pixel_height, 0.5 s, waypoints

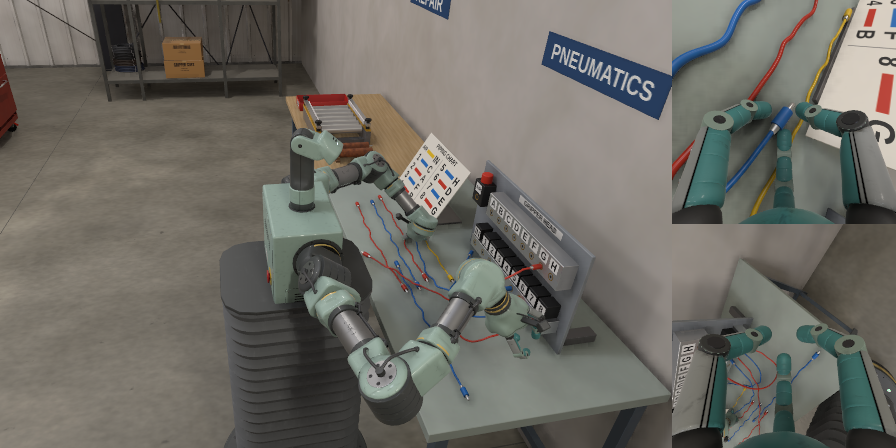R 441 784 815, 60 79 13, -77 61 -16, 32, tips 0 -24 146, 21 12 147, -20 12 147. L 353 1090 1728, 1 64 77, 1 -77 64, 30, tips 0 23 146, 21 -12 147, -20 -11 146. Base. Camera 1112, 2 52 85, 100 -4 0

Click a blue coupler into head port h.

R524340328500500499499t500500501i500500500m500500500 L414231023501488499499t500500500i500498500m500500500 B500500500
